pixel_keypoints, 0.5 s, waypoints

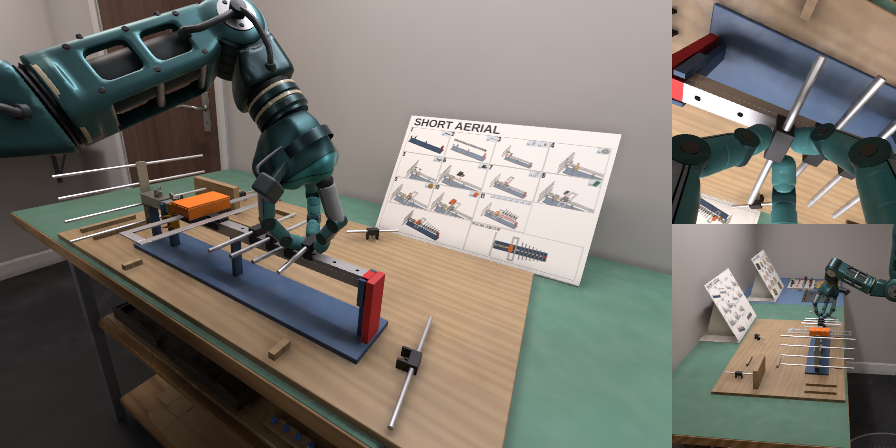R -35 18 431, 9 83 55, -77 -29 57, 15, tips 0 -18 152, 12 7 151, -13 8 151. Base. Camera 315, 5 -92 -38

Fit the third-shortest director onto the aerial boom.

R474390561480528523469522503t500510496i501496500m503494498 B500500500
